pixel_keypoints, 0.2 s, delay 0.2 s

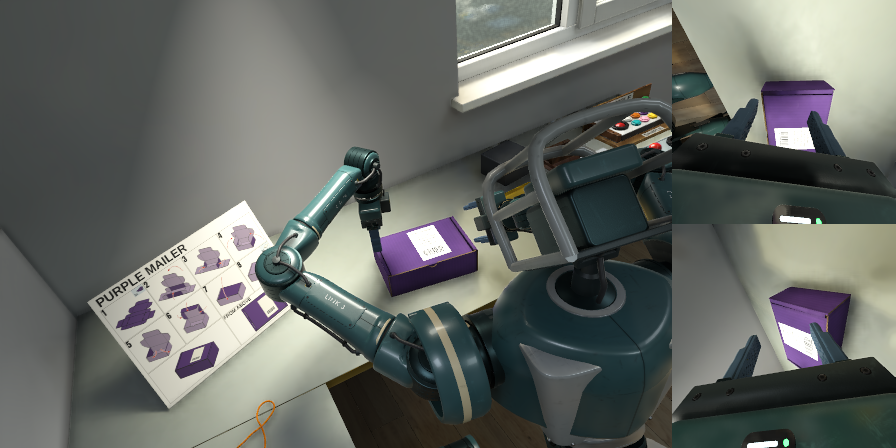R 333 -2 1119, -22 11 97, 30 95 -4, 70. L 97 28 1118, 20 76 62, 3 -63 77, 70. Base. Camera 1698, -19 -77 -61

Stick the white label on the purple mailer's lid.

R665488500 L530457500537498500539535500 B500500500
